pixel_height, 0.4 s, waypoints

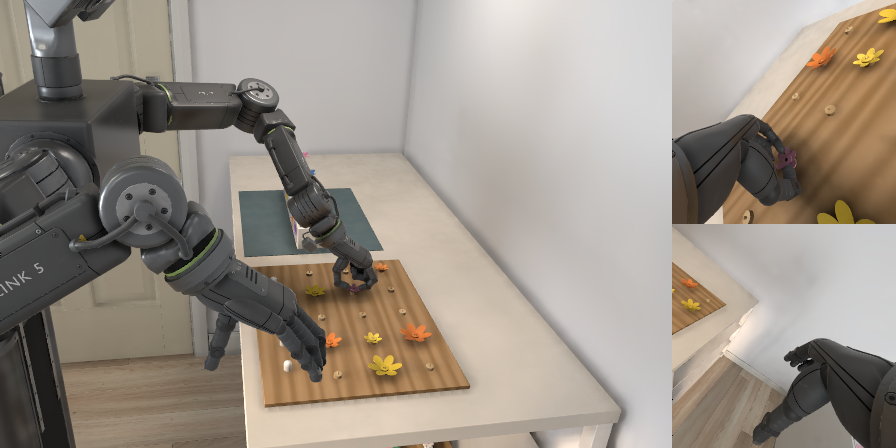R -56 375 481, 0 100 0, 100 0 8, 81, tips 13 -10 103, 18 89 104, 3 90 105, -11 90 102, -24 88 86. L 64 647 1069, 0 100 0, -100 0 7, 10, tips 15 -23 90, 15 -55 92, 5 -37 58, -8 -33 52, -17 -32 47. Base. Camera 661, 2 42 91, 100 -4 0

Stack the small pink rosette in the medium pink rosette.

R262359286500500500500 L350263059500500500490t500498499i500505498m500500498r499499499l500500500 B500500500
